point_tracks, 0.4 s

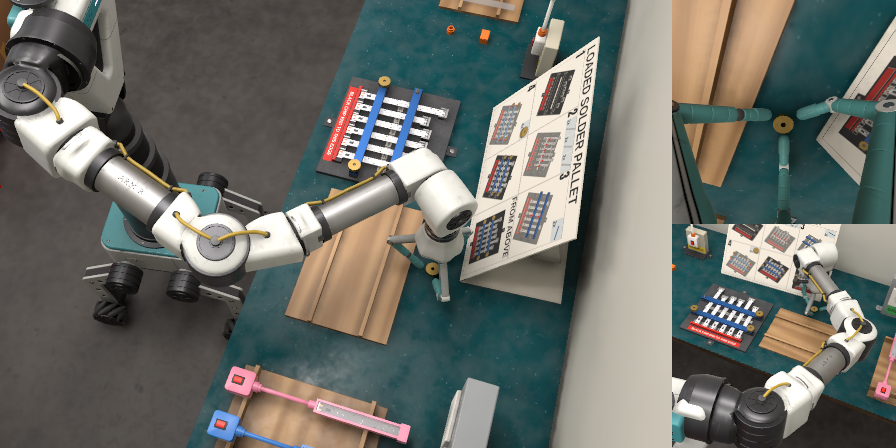R 189 101 1369, 4 46 89, 93 32 -20, 38, tips 0 -25 167, 22 13 167, -22 13 167. Base. Camera 1253, -4 -46 -89
0: (436.4, 248.0, 1.262)
1: (416.8, 269.3, 1.375)
2: (444.9, 279.0, 1.363)
3: (0.000, -0.025, 0.167)
4: (0.022, 0.013, 0.167)
5: (-0.022, 0.013, 0.167)
base: (0.000, 0.000, 0.000)

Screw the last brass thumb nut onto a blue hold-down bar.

0: (436.4, 248.5, 1.264)
1: (418.3, 270.2, 1.375)
2: (443.6, 279.0, 1.365)
3: (0.000, -0.021, 0.167)
4: (0.019, 0.011, 0.167)
5: (-0.019, 0.011, 0.167)
